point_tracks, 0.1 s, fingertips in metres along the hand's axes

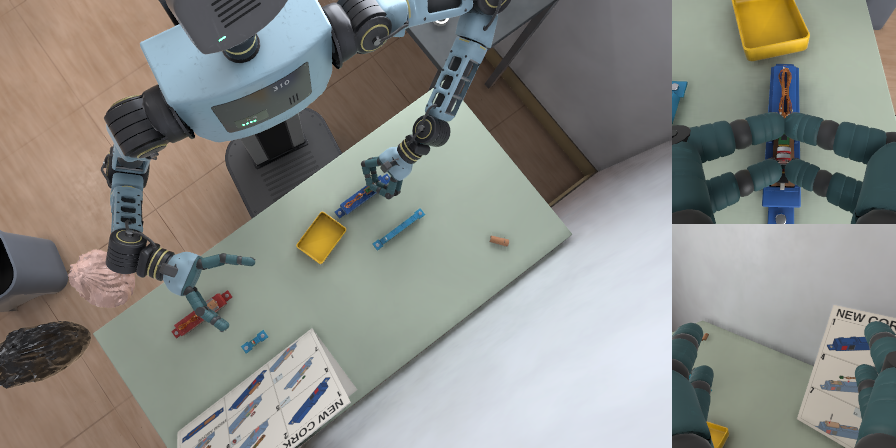R -196 132 880, 93 37 3, -36 92 -16, 112, tips 19 -66 131, 19 66 131, -19 66 131, -19 -66 131. L 89 -95 1187, -60 54 59, -61 -79 10, 0, tips 19 7 108, 19 -7 108, -19 -9 109, -19 9 109. Base. Camera 1221, 0 -14 -99
0: (175.0, 269.0, 0.876)
1: (246.8, 259.7, 0.891)
2: (220.0, 324.2, 0.870)
3 thumb: (0.019, -0.066, 0.131)
4 index: (0.019, 0.066, 0.131)
5 middle: (-0.019, 0.066, 0.131)
6 ring: (-0.019, -0.066, 0.131)
10: (400.7, 157.5, 1.117)
11: (366.7, 183.4, 1.188)
12: (371.5, 189.4, 1.186)
13 thumb: (0.019, 0.007, 0.108)
14 index: (0.019, -0.007, 0.108)
15 middle: (-0.019, -0.009, 0.109)
16 ring: (-0.019, 0.009, 0.109)
base: (0.000, 0.000, 0.000)

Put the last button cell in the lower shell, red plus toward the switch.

0: (175.0, 269.1, 0.877)
1: (246.8, 259.8, 0.891)
2: (220.0, 324.3, 0.870)
10: (400.0, 158.1, 1.119)
11: (366.1, 183.9, 1.191)
12: (370.9, 189.9, 1.189)
13 thumb: (0.019, 0.006, 0.108)
14 index: (0.019, -0.006, 0.107)
15 middle: (-0.019, -0.006, 0.108)
16 ring: (-0.019, 0.006, 0.107)
